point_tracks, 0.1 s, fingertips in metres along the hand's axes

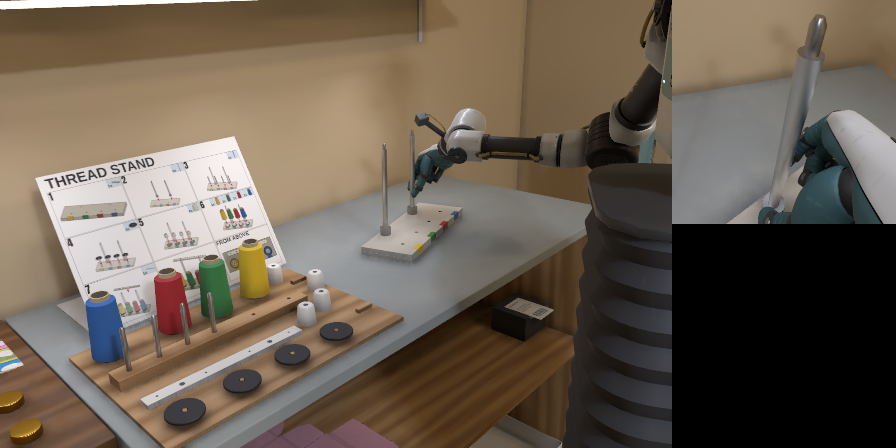R 193 -88 1511, -43 86 28, -6 -33 94, 23, tips 15 20 124, 15 73 125, 6 43 74, -10 40 66, -21 39 60. Base. Camera 523, -5 -94 -34
0: (435.1, 144.7, 1.478)
1: (413.8, 190.2, 1.491)
2: (410.7, 185.3, 1.532)
3 thumb: (0.015, 0.020, 0.124)
4 index: (0.015, 0.073, 0.125)
5 middle: (0.006, 0.043, 0.074)
6 ring: (-0.010, 0.040, 0.066)
7 little: (-0.021, 0.039, 0.060)
base: (0.000, 0.000, 0.000)

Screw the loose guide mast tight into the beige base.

0: (435.2, 151.1, 1.483)
1: (414.0, 196.3, 1.496)
2: (410.9, 191.3, 1.537)
4 index: (0.015, 0.074, 0.125)
5 middle: (0.006, 0.044, 0.074)
